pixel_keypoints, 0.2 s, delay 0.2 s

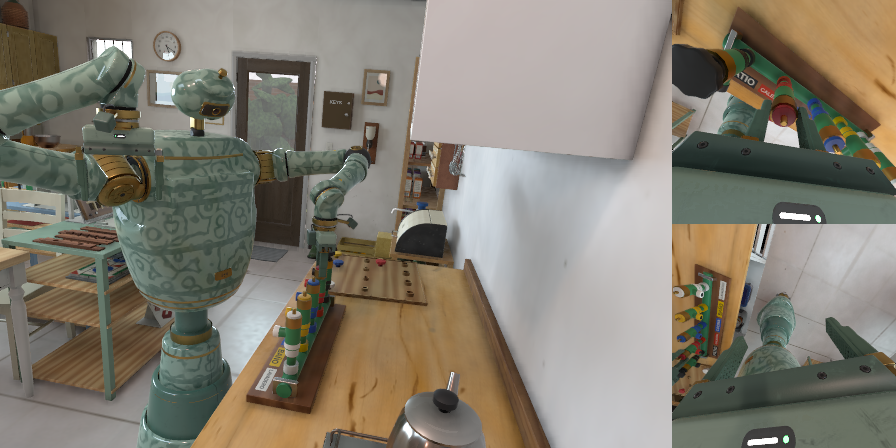R -395 -57 770, -8 96 26, -90 4 -43, 110. L -42 129 1163, -8 96 26, 21 27 -94, 35. Base. Camera 619, 8 -96 -26

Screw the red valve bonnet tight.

R284355500 L487506500482568516486565485 B500500500
